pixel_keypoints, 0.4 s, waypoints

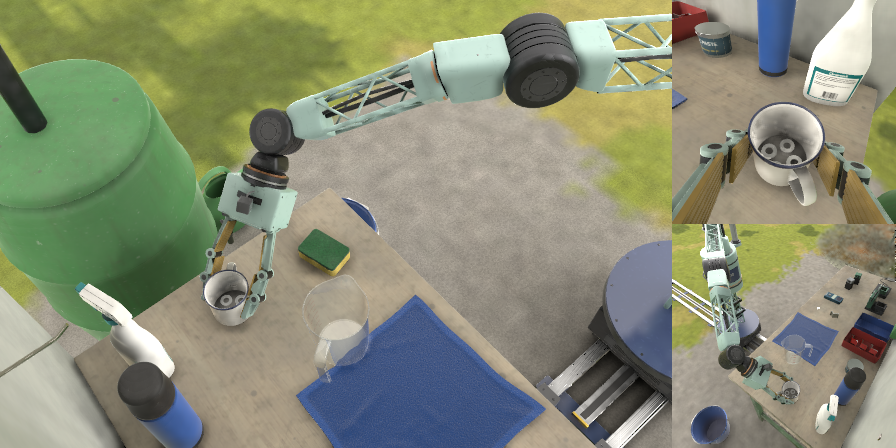R -210 144 1277, -30 93 19, -89 -35 30, 79. Camera 1180, -6 -56 -83

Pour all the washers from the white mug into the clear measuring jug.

R403493442407594454367567449
